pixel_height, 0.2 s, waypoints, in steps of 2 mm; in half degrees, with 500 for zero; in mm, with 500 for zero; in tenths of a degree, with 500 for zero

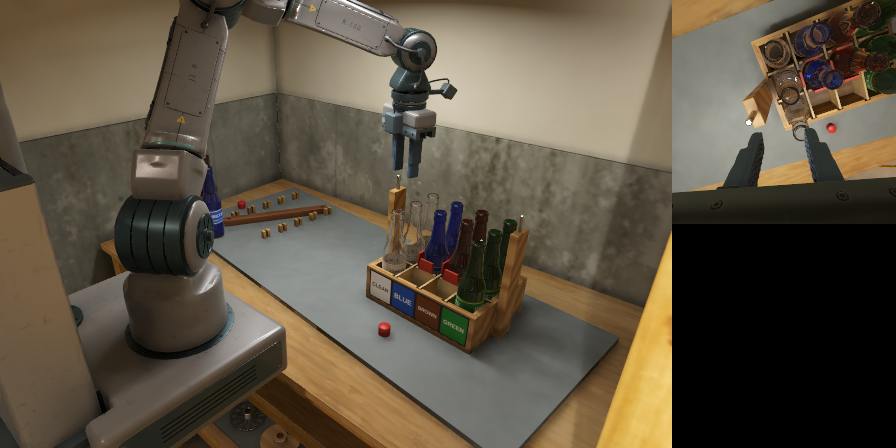R 140 328 921, 1 100 1, 49 0 -87, 40. Base. Camera 1477, 0 44 90, 100 0 0

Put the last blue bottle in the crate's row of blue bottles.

R374163573500500500502 B500500500
